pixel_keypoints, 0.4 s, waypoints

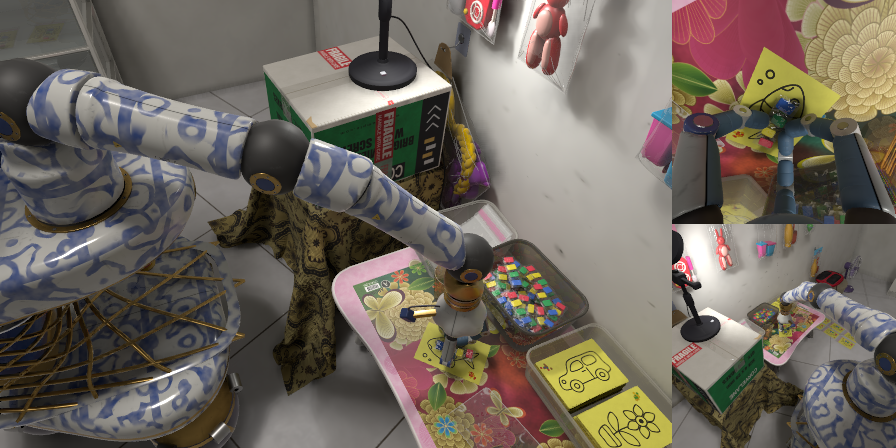R 222 226 907, 9 70 71, 44 -67 60, 14, tips 0 -26 134, 7 6 133, -7 6 133. Camera 1089, -3 -69 -72

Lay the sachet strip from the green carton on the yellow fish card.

R621626507614687511617673502t500508496i495495496m504495496
